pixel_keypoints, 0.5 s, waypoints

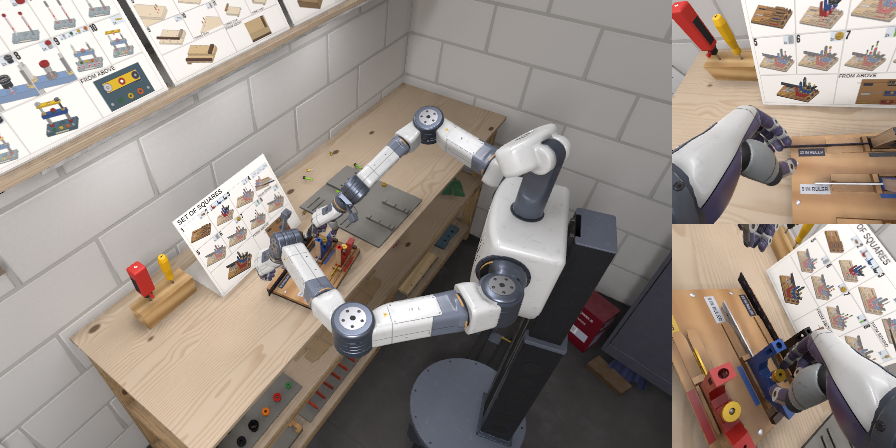R -39 49 1610, 1 71 70, -100 8 -6, 15, tips 15 26 124, 15 68 126, 6 43 68, -10 40 62, -21 39 56. L -178 130 1452, 27 42 86, 96 -10 -25, 18, tips 15 -31 124, 21 -64 125, 4 -63 125, -12 -64 122, -27 -66 110. Base. Camera 1253, -1 -72 -70

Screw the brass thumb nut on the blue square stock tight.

R486481500491518501484521498t500500500i500499500m500501505r500500504l500500503 L426540500448561499435562501t500500500i500499500l500500500 B500500500
